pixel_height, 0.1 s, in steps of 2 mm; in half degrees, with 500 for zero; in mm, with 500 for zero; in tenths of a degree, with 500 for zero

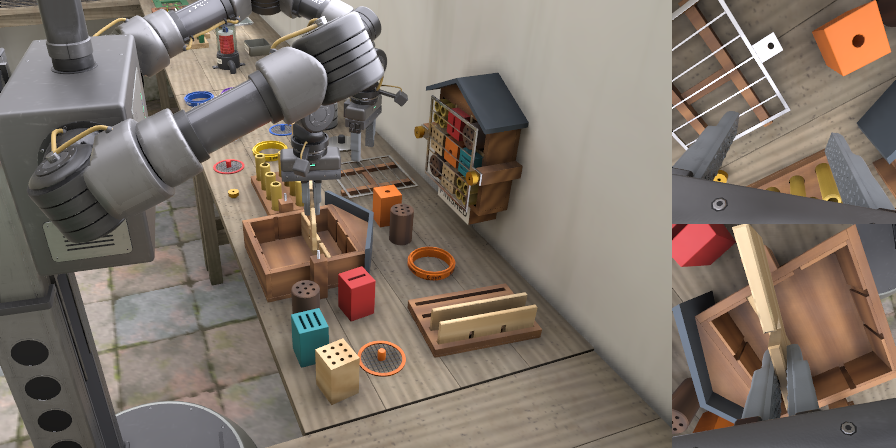R -48 625 1035, 0 100 0, -100 0 -8, 7. L 63 638 1327, 0 100 0, -41 0 -91, 76. Base. Camera 1585, 0 54 84, 100 0 0

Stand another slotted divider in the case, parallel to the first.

R294204479500481500493 L362148474 B500500500
